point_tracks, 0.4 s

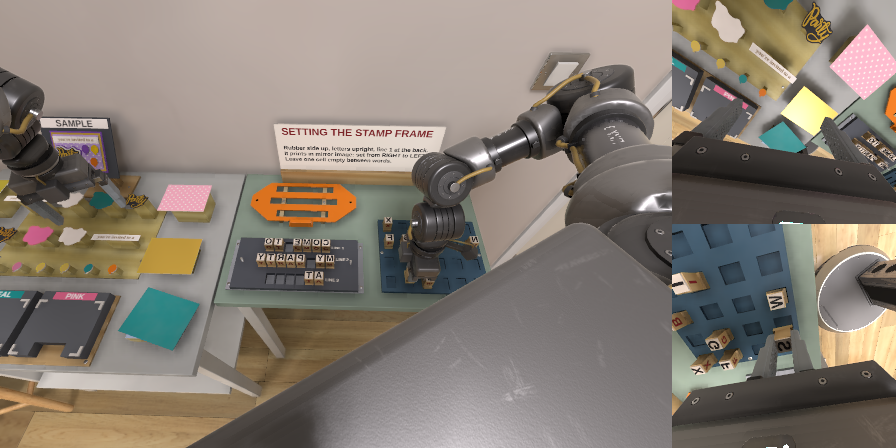R 178 112 714, -1 57 82, -1 82 -57, 20. L -517 -30 642, 0 56 83, 92 -32 22, 110. Base. Head -28 55. Camera 717, 0 -57 -82
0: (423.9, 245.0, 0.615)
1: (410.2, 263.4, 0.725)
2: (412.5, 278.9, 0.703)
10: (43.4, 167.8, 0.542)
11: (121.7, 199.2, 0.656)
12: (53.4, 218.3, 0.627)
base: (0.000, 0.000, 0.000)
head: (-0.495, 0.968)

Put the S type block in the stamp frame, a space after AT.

0: (395.1, 236.4, 0.593)
1: (383.7, 261.6, 0.696)
2: (389.5, 268.1, 0.686)
10: (43.2, 167.9, 0.542)
11: (121.5, 199.3, 0.656)
12: (53.3, 218.4, 0.627)
